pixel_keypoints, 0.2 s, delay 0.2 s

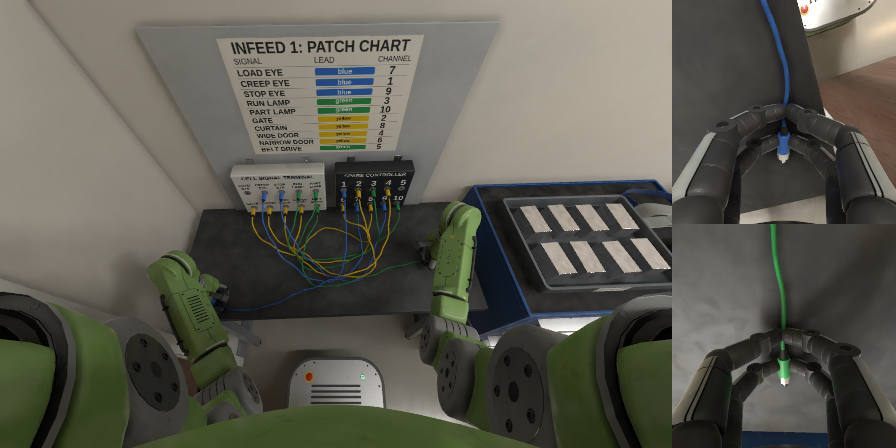R 314 123 868, -3 54 84, -11 -84 53, 0, tips 19 -7 144, 18 5 142, -18 11 144, -18 -12 144. L -367 245 790, 2 55 84, -32 80 -51, 0, tips 18 7 144, 18 -6 143, -18 -11 144, -18 11 144. Base. Head 0 57. Camera 809, 0 -54 -84

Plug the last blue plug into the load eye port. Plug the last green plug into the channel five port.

R605519475593550478591542478t500522486i500470479m500464475r500538476 L362591477378616480382607480t500477486i500532478m500537476r500463476
